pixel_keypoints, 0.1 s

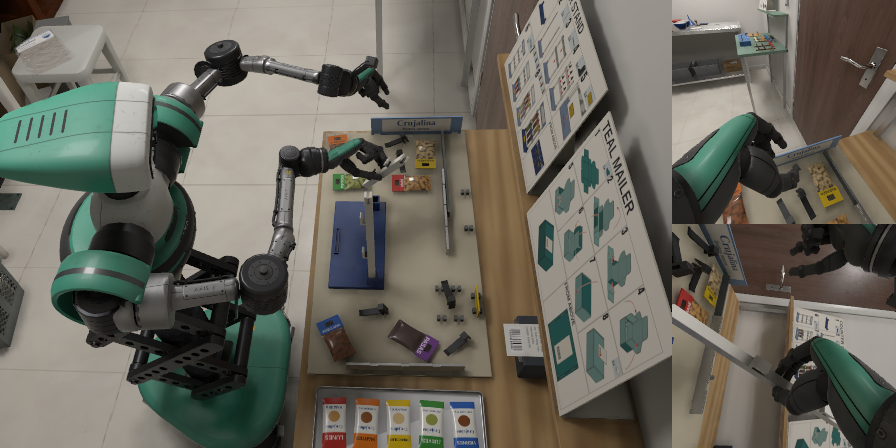R 106 -127 1375, 85 52 11, 49 -85 19, 11, tips 15 34 124, 23 60 125, 6 60 125, -10 43 56, -22 42 50. L 130 -331 1500, 64 48 61, -7 82 -57, 22, tips 15 -21 124, 15 -73 126, 6 -43 74, -10 -40 66, -21 -39 60. Base. Camera 2079, -7 -57 -82

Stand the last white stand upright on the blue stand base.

R496379504539416498542406498t502517493i499491497m499492496r500500500l500500500 L520267500548321499548300501t500500500i500501500m500500500r500500499l500500499
